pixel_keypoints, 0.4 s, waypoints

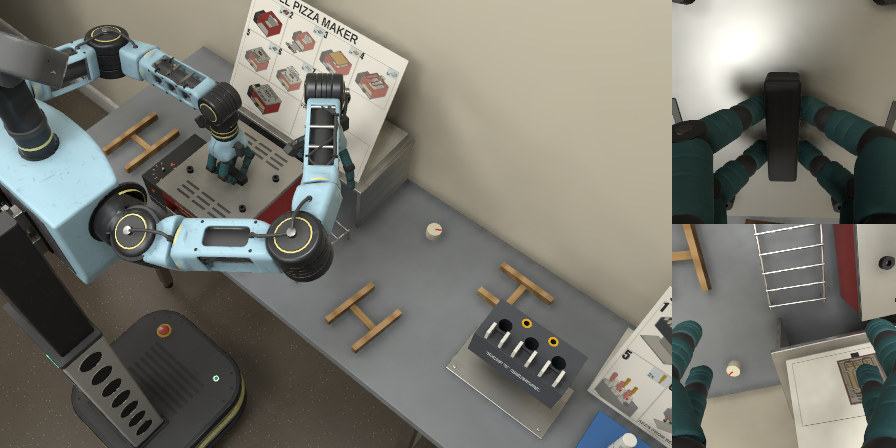R -21 -116 1370, 0 54 84, -59 -68 44, 110, tips 18 -63 131, 19 63 131, -19 63 131, -19 -63 131. L -239 -122 1530, -1 56 83, 65 -63 43, 14, tips 19 15 130, 19 -16 131, -19 -16 131, -19 15 131. Base. Camera 2237, 1 -54 -84

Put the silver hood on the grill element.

R488357500506443501472386499t500500500i500500500m500500500 L390369501403412502390429500t500505500i500495500m500495500r500505500 B500500500
